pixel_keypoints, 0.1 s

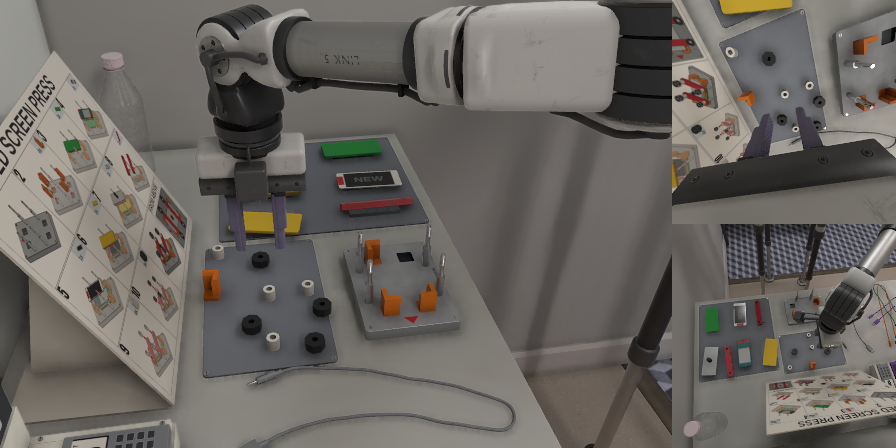R -87 15 710, 1 82 57, 100 -5 5, 33. Base. Camera 1268, 0 -82 -57

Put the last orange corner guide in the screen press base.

R376396527366532525411529524 B500500500
